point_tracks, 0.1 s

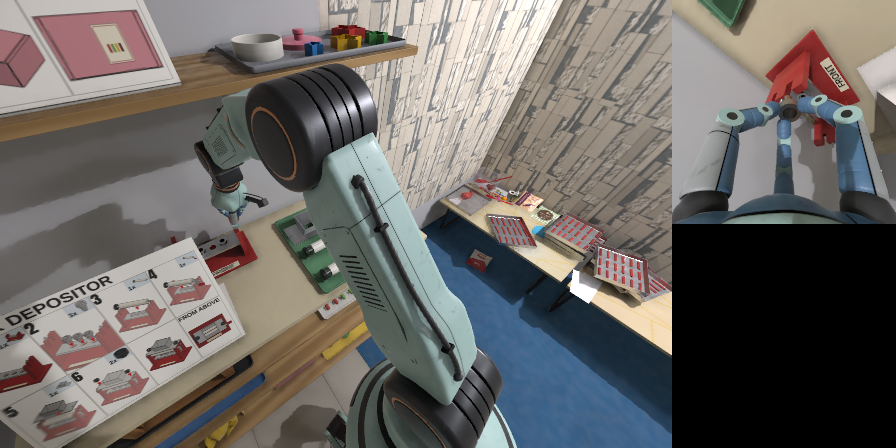R -301 -25 729, -23 48 85, -65 57 -50, 20, tips 0 -13 146, 22 13 146, -13 7 146. Base. Camera 1543, 0 -69 -73
0: (227.7, 190.3, 0.628)
1: (238.9, 210.8, 0.739)
2: (227.3, 218.2, 0.719)
3: (0.000, -0.013, 0.146)
4: (0.022, 0.013, 0.146)
5: (-0.013, 0.007, 0.146)
base: (0.000, 0.000, 0.000)

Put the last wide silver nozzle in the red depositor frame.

0: (203.5, 193.4, 0.623)
1: (217.2, 218.1, 0.726)
2: (210.2, 223.4, 0.712)
3: (0.000, -0.006, 0.142)
4: (0.009, 0.006, 0.141)
5: (-0.001, 0.004, 0.140)
